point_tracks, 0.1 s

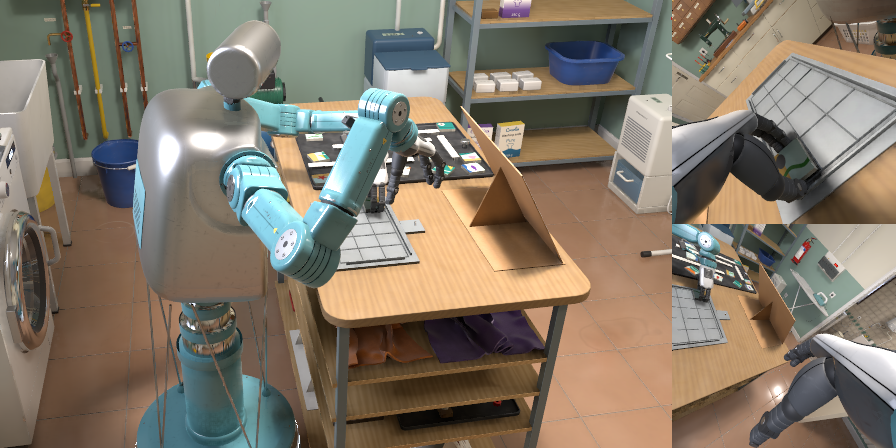R 147 -67 1450, -2 86 51, 75 -33 57, 96, tips 15 -12 123, 21 106 124, 4 106 125. L 104 -62 2090, -4 80 60, -19 -60 78, 53, tips 15 -12 124, 24 -80 126, 6 -80 125. Base. Camera 1050, 2 -86 -52
0: (415.7, 130.9, 1.388)
1: (389.6, 197.3, 1.417)
2: (431.5, 179.3, 1.483)
3: (0.015, -0.012, 0.123)
4: (0.021, 0.106, 0.124)
5: (0.004, 0.106, 0.125)
10: (375.6, 164.2, 2.018)
11: (369.4, 193.2, 2.119)
12: (375.4, 208.2, 2.062)
13: (0.015, -0.012, 0.124)
14: (0.024, -0.080, 0.126)
15: (0.006, -0.080, 0.125)
base: (0.000, 0.000, 0.000)

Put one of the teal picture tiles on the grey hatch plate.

10: (375.3, 163.8, 2.018)
11: (369.0, 192.5, 2.120)
12: (375.2, 208.2, 2.061)
13: (0.015, -0.011, 0.124)
14: (0.024, -0.083, 0.126)
15: (0.006, -0.083, 0.125)
